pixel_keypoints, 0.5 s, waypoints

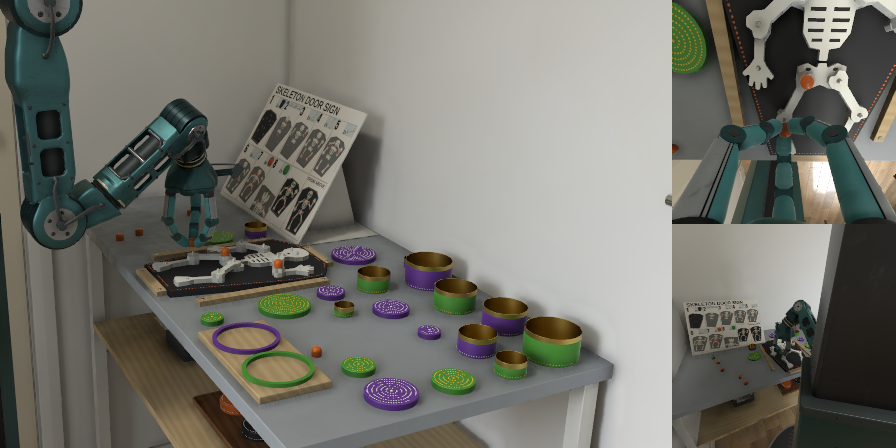R -266 26 1644, -3 95 31, -1 30 -95, 9, tips 0 -11 152, 12 7 152, -12 7 152. Base. Camera 593, 4 -95 -30

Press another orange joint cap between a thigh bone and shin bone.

R355430501358521498356526504t500518490i477486484m523486484 B500500500
